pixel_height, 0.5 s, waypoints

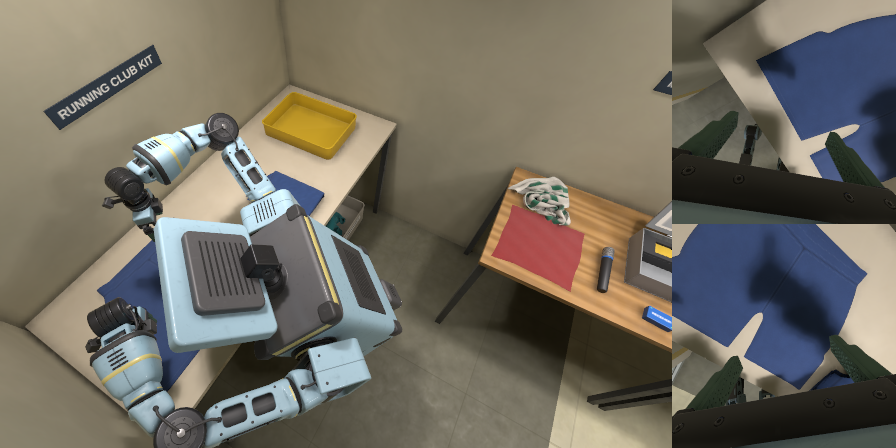R -565 897 589, 0 100 0, -32 0 95, 110. L -515 969 250, 0 100 0, -33 0 95, 110. Base. Camera 1204, 0 83 55, 100 0 0

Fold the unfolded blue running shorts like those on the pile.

R158225307500500500500 L152341235 B503483575
